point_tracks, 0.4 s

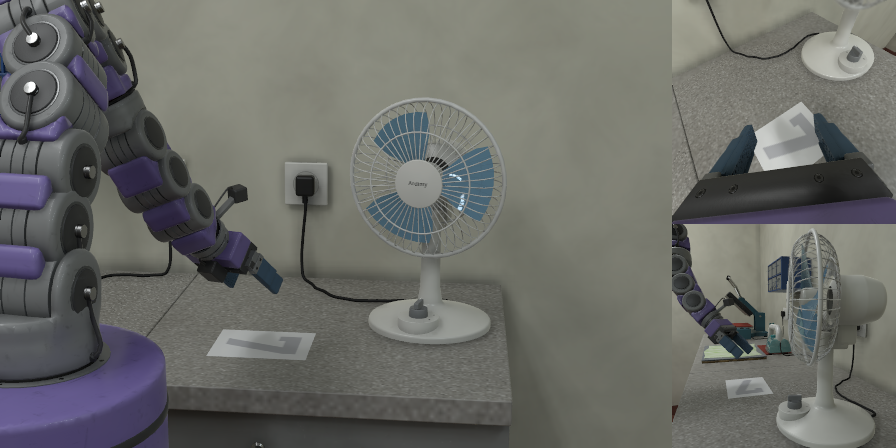R -135 91 1810, 45 50 74, 82 8 -56, 80. Base. Camera 638, 0 -97 -24
0: (211.7, 242.8, 1.721)
1: (227.5, 275.9, 1.838)
2: (275.9, 282.5, 1.782)
base: (0.000, 0.000, 0.000)

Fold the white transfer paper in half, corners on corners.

0: (222.8, 241.0, 1.723)
1: (229.5, 278.9, 1.836)
2: (282.0, 283.6, 1.790)
